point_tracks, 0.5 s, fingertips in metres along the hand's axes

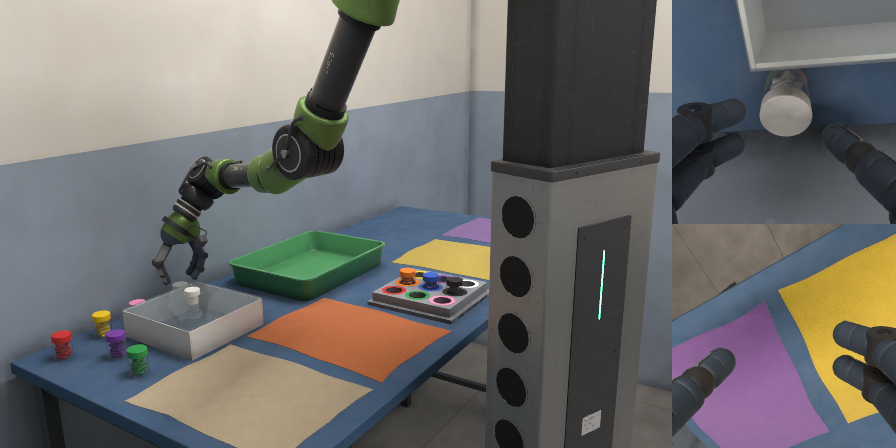R 550 -130 1693, 3 97 25, -85 15 -50, 60, tips 0 -39 145, 12 38 146, -12 38 146. L -356 116 1491, -11 91 40, -72 20 -66, 47, tips 0 33 145, 12 -31 146, -12 -31 146. Base. Camera 555, -3 -97 -26
0: (550.4, 126.2, 1.662)
1: (558.2, 171.1, 1.713)
2: (537.0, 174.7, 1.673)
3 thumb: (0.000, -0.039, 0.145)
4 index: (0.012, 0.038, 0.146)
5 middle: (-0.012, 0.038, 0.146)
10: (179.6, 226.0, 1.442)
11: (165.6, 277.5, 1.469)
12: (191.5, 270.1, 1.513)
13 thumb: (0.000, 0.033, 0.145)
14 index: (0.012, -0.031, 0.146)
15 middle: (-0.012, -0.031, 0.146)
base: (0.000, 0.000, 0.000)

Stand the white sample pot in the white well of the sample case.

0: (550.3, 126.2, 1.662)
1: (558.2, 171.1, 1.713)
2: (536.9, 174.7, 1.673)
10: (180.3, 232.4, 1.446)
11: (166.2, 283.8, 1.472)
12: (192.2, 276.1, 1.516)
15 middle: (-0.012, -0.032, 0.146)
